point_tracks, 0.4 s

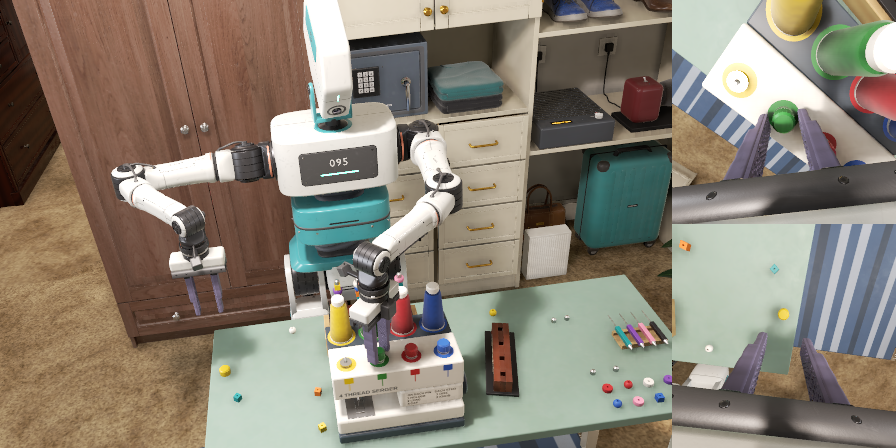R -321 212 1658, 8 84 53, -99 13 -4, 45. L 96 288 1480, 9 84 54, 57 -49 66, 38. Base. Camera 1270, -9 -84 -54
0: (199.0, 268.4, 1.594)
1: (221.1, 304.9, 1.659)
2: (195.4, 308.2, 1.657)
10: (374.5, 309.9, 1.415)
11: (384.3, 342.8, 1.499)
12: (370.7, 358.5, 1.461)
base: (0.000, 0.000, 0.000)

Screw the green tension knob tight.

0: (198.9, 268.3, 1.594)
1: (221.1, 304.8, 1.659)
2: (195.4, 308.2, 1.656)
10: (374.6, 309.8, 1.415)
11: (378.5, 344.3, 1.496)
12: (376.6, 356.8, 1.464)
